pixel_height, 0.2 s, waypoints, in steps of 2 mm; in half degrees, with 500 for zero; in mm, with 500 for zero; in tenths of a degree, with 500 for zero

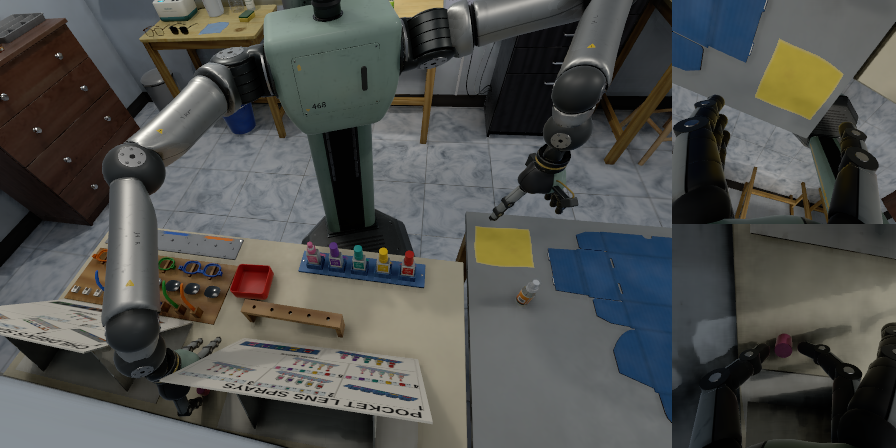R -397 767 149, 0 100 -5, -3 5 100, 32, tips 0 -26 145, 23 102 129, 0 24 146, -23 102 129. L 384 667 511, 0 100 1, -98 0 -18, 126, tips 0 76 145, 23 -74 147, 0 -74 147, -23 -74 147. Base. Camera 1557, -9 79 60, 99 12 0

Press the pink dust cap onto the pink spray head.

R200387393500500500492t500504500i500500500m500496500r500500500 L524207445499500500500 B500500500
